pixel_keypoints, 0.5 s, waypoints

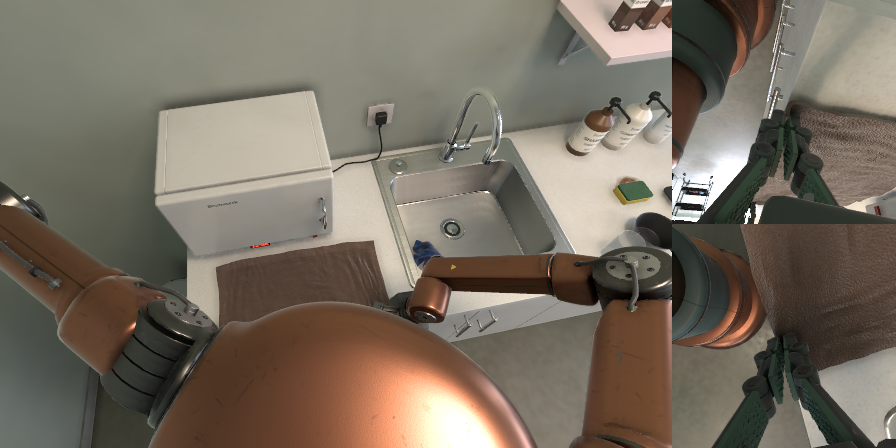R 139 280 1011, -22 44 87, -19 -90 40, 3. L -292 352 968, 48 26 84, -19 -90 39, 2. Camera 1950, 0 -50 -87

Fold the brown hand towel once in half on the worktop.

R565612482549634485547626482 L348678483385674483385682486
